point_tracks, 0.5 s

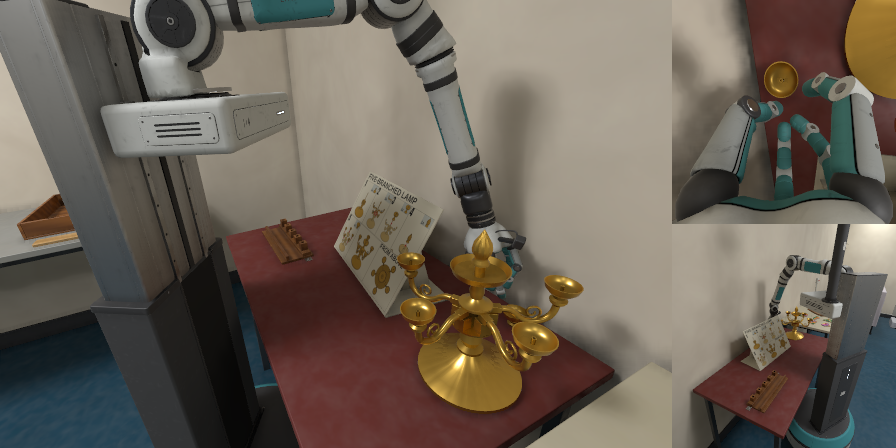R 384 139 761, 33 93 16, -73 15 66, 16, tips 0 -16 146, 45 -14 147, 9 13 146, -9 13 147, -45 -14 147. Base. Camera 544, -7 -92 -40
0: (484.6, 234.8, 0.742)
1: (505.9, 281.7, 0.749)
2: (489.5, 282.1, 0.773)
3: (0.000, -0.016, 0.146)
4: (0.045, -0.014, 0.147)
5: (0.009, 0.013, 0.146)
6: (-0.009, 0.013, 0.147)
7: (-0.045, -0.014, 0.147)
base: (0.000, 0.000, 0.000)

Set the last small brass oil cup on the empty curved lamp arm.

0: (485.6, 245.7, 0.752)
1: (506.5, 293.6, 0.750)
2: (491.3, 292.6, 0.779)
3: (0.000, -0.015, 0.146)
4: (0.044, -0.014, 0.147)
5: (0.010, 0.013, 0.146)
7: (-0.045, -0.015, 0.147)
